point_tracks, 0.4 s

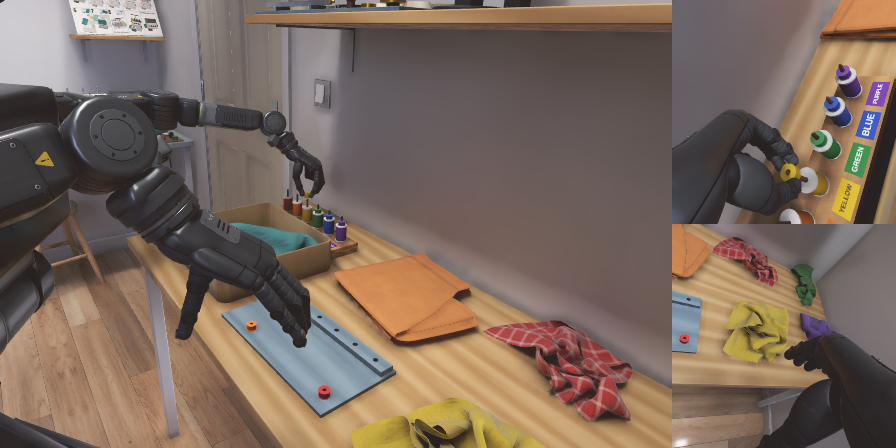R -100 108 485, -3 92 38, 99 -2 14, 96, tips 15 -12 123, 21 106 124, 4 106 125, -13 107 122, -28 104 102. L -84 -95 1361, -3 92 38, -100 -5 3, 13, tips 16 -32 124, 24 -58 126, 6 -61 125, -10 -42 59, -22 -40 54. Base. Camera 559, 3 -92 -38
0: (234.9, 220.4, 0.439)
1: (184.0, 327.9, 0.477)
2: (295.3, 322.3, 0.493)
3: (0.015, -0.012, 0.123)
4: (0.021, 0.106, 0.124)
5: (0.004, 0.106, 0.125)
6: (-0.013, 0.107, 0.122)
7: (-0.028, 0.104, 0.102)
10: (307.2, 151.5, 1.315)
11: (301.4, 190.9, 1.362)
12: (312.3, 191.4, 1.361)
13: (0.016, -0.032, 0.124)
14: (0.024, -0.058, 0.126)
15: (0.006, -0.061, 0.125)
16: (-0.010, -0.042, 0.059)
17: (-0.022, -0.040, 0.054)
base: (0.000, 0.000, 0.000)

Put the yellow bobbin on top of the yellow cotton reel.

0: (234.8, 220.4, 0.439)
1: (183.9, 327.9, 0.477)
2: (295.3, 322.3, 0.493)
10: (306.9, 157.7, 1.322)
11: (303.2, 196.8, 1.368)
12: (309.9, 197.1, 1.368)
13: (0.017, -0.039, 0.123)
14: (0.024, -0.054, 0.125)
15: (0.006, -0.058, 0.124)
16: (-0.010, -0.042, 0.058)
17: (-0.021, -0.040, 0.054)
